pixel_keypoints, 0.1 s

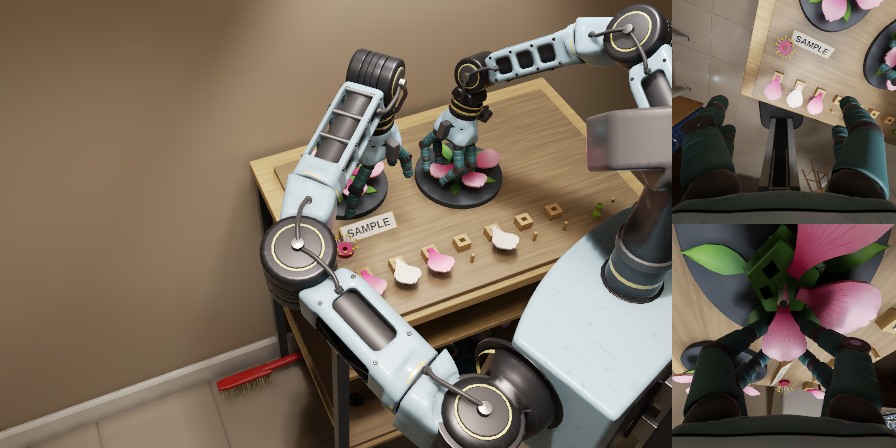R 211 -108 1473, -21 76 61, 64 58 -50, 30, tips 19 -23 130, 19 24 131, -19 23 131, -19 -23 131. L 58 -63 1200, 1 65 76, 74 -52 43, 112, tips 19 66 131, 19 -66 131, -19 -66 131, -19 66 131. Base. Camera 1132, -1 -65 -76

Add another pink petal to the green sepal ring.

R623345503597413500610428505t500504499i500494499m501495499r501505499 L536359500 B500500500
